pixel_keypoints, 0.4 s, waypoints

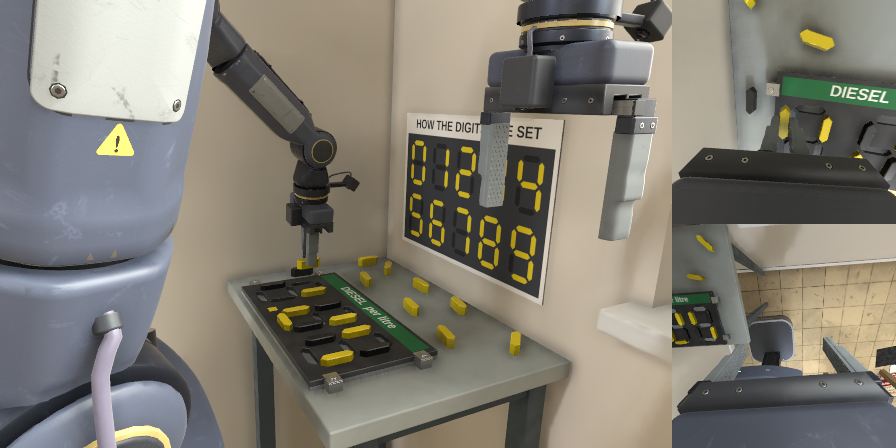R 169 -15 391, -1 97 25, 44 23 -87, 110. L -53 65 957, -6 92 39, 42 37 -83, 13. Base. Camera 360, 0 -97 -25

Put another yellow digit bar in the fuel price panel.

R725238499650451500783498500 L447484422450581418447575409 B500500500
